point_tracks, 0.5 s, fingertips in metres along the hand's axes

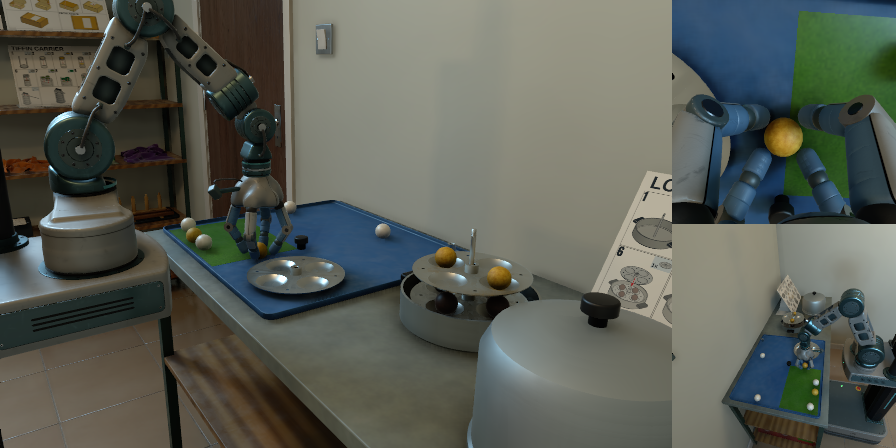R -167 49 1185, -1 96 29, 14 -29 95, 43, tips 0 -31 157, 31 0 157, 0 31 157, -31 0 157. Base. Camera 1243, 1 -96 -29
0: (256.4, 191.6, 1.150)
1: (253.9, 250.5, 1.155)
2: (261.9, 241.0, 1.215)
3 thumb: (0.000, -0.031, 0.157)
4 index: (0.031, 0.000, 0.157)
5 middle: (0.000, 0.031, 0.157)
6 ring: (-0.031, 0.000, 0.157)
base: (0.000, 0.000, 0.000)

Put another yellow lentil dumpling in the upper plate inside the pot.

0: (256.3, 191.5, 1.150)
1: (254.5, 249.6, 1.160)
2: (261.4, 241.6, 1.210)
3 thumb: (0.000, -0.025, 0.157)
4 index: (0.025, 0.000, 0.157)
5 middle: (0.000, 0.026, 0.157)
6 ring: (-0.026, 0.000, 0.157)
